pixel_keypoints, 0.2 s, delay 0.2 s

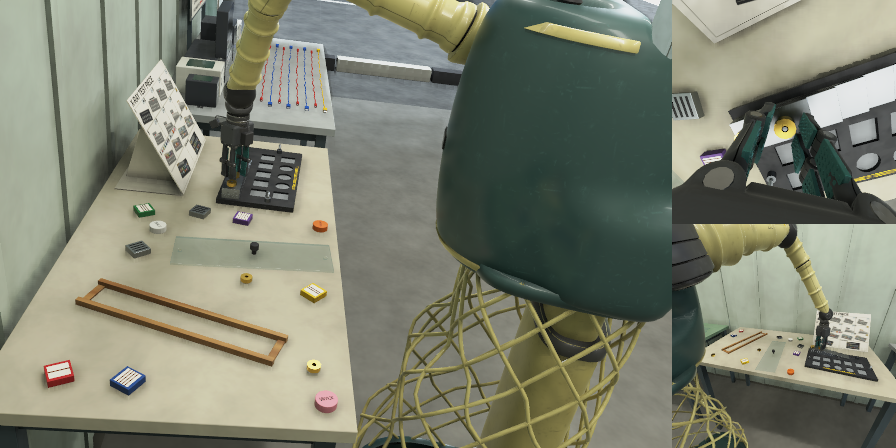R -293 -156 1781, -14 87 48, 59 -31 74, 34. Base. Camera 835, 13 -87 -48

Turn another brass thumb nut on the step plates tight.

R401360501398424499399413502 B500500500
